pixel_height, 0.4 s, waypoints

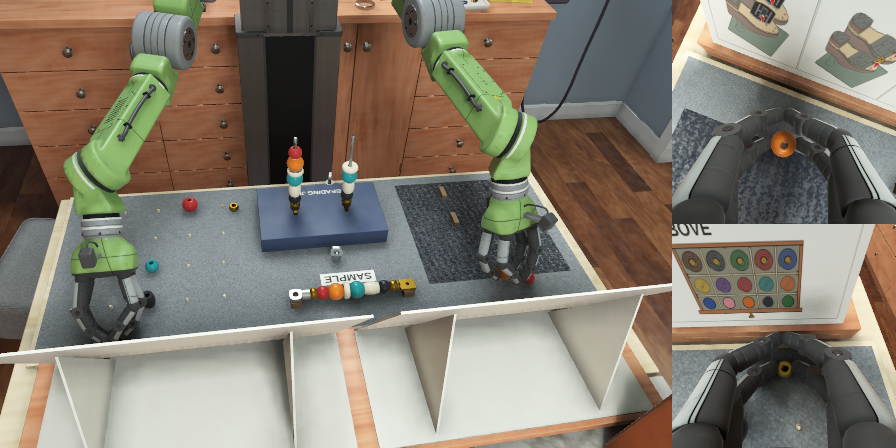R -307 722 455, 11 71 -70, -99 0 -16, 0, tips 18 -8 146, 18 5 146, -18 16 147, -18 -14 146. L 354 708 595, 21 90 -38, -87 0 -49, 0, tips 18 6 146, 18 -7 146, -18 -20 146, -18 20 147. Base. Camera 757, 4 71 70, 100 -6 0

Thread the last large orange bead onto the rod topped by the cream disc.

R111332034500500500500t500502499i500496498m500493498r500505499 L487239111501522500500t500498499i500503499m500505499r500495498 B501499500
